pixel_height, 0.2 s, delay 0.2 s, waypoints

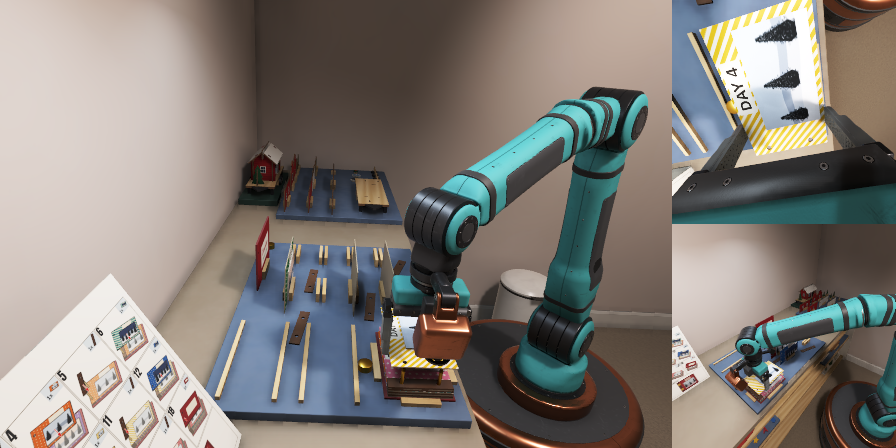R 161 444 561, -1 100 1, 100 1 0, 104. Base. Camera 532, 2 38 92, 100 -5 0

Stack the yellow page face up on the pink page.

R417359062500499499494 B500500500
